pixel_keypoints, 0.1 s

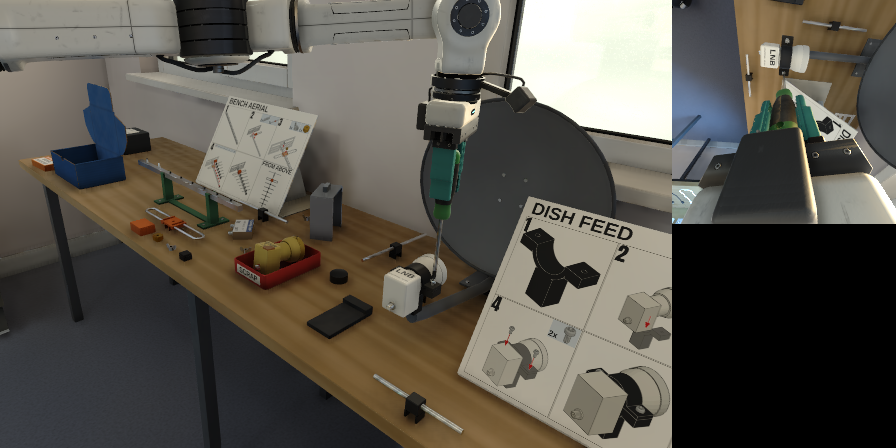R 155 -53 703, -2 92 39, 47 -33 82, 33. Base. Camera 526, 2 -92 -39

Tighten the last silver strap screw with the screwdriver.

R617314500605445520609439481 B500500500
